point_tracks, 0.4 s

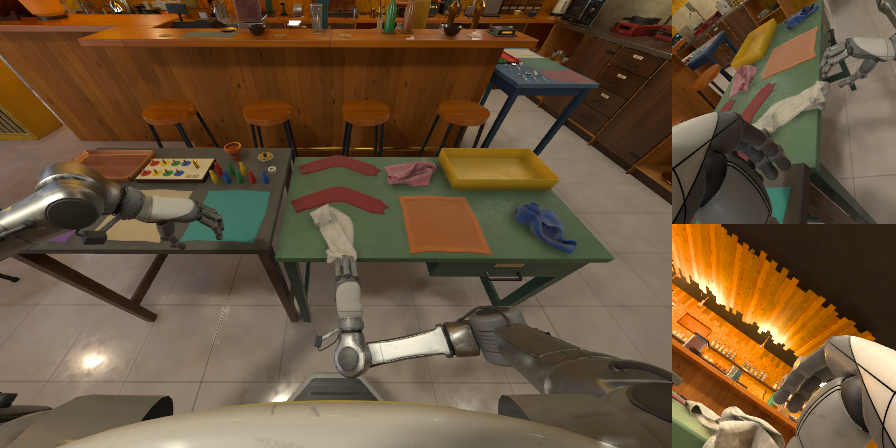R 16 138 677, -3 -41 91, -2 -91 -41, 46, tips 13 19 134, 25 80 135, 6 82 135, -11 82 132. L -342 40 562, 0 64 77, -87 38 -32, 69, tips 12 -8 134, 25 -94 135, 7 -93 135, -11 -94 131. Base. Head 0 50. Camera 1457, 0 -64 -77
0: (343.0, 296.9, 0.567)
1: (340.5, 277.4, 0.690)
2: (340.4, 259.3, 0.663)
3: (0.013, 0.019, 0.134)
4: (0.025, 0.080, 0.135)
5: (0.006, 0.082, 0.135)
6: (-0.011, 0.082, 0.132)
10: (172.1, 205.6, 0.470)
11: (179.3, 246.4, 0.548)
12: (217.1, 232.1, 0.576)
13: (0.012, -0.008, 0.134)
14: (0.025, -0.094, 0.135)
15: (0.007, -0.093, 0.135)
16: (-0.011, -0.094, 0.131)
base: (0.000, 0.000, 0.000)
head: (-0.002, 0.871)

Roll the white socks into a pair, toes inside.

0: (343.3, 297.6, 0.580)
1: (340.5, 271.8, 0.696)
2: (340.6, 258.2, 0.665)
3: (0.015, 0.024, 0.134)
4: (0.025, 0.077, 0.135)
5: (0.006, 0.077, 0.135)
6: (-0.011, 0.077, 0.132)
10: (172.2, 205.5, 0.470)
11: (179.3, 246.3, 0.548)
12: (217.1, 232.0, 0.576)
13: (0.011, -0.008, 0.134)
16: (-0.011, -0.095, 0.131)
